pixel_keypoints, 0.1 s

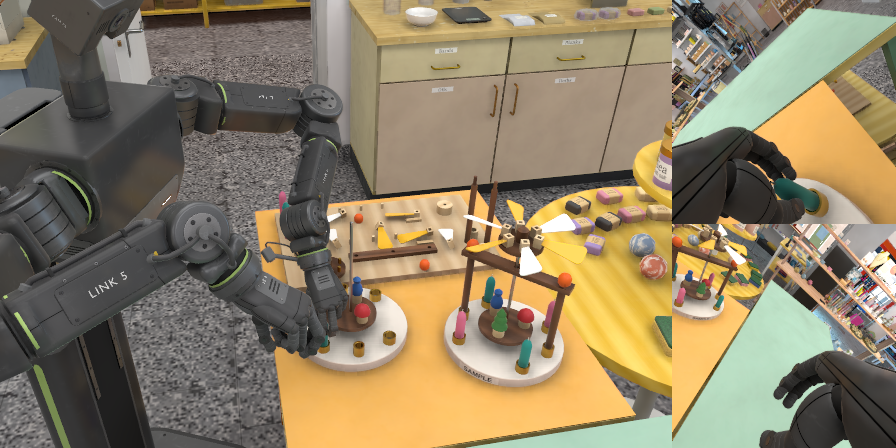R -61 152 808, 0 83 55, 100 5 -8, 30, tips 12 18 104, 20 61 105, 6 60 105, -8 34 55, -18 33 50. L -25 192 1205, 3 83 56, -41 -50 76, 17, tips 13 -25 104, 20 -54 105, 6 -55 105, -8 -36 47, -18 -35 42. Base. Camera 909, -1 -83 -56

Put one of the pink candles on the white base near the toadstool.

R447566500430677500473682500t500500500i500499500m500500500r500500499l501500499 L483576500481640503491663497t500505500i500495500m500496500r500502504l500501503 B500500500
